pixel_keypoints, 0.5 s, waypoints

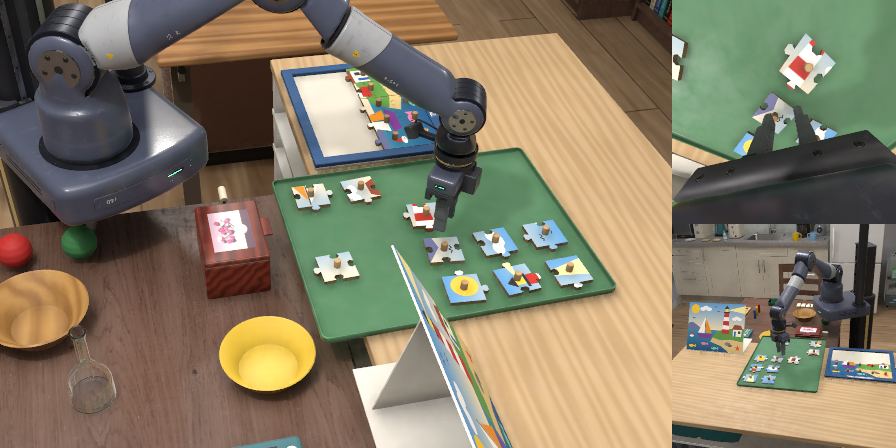R 183 -12 1452, -4 74 67, 44 -59 68, 30. Base. Camera 1011, 3 -75 -66

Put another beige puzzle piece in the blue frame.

R620429495606526493615500495 B500500500
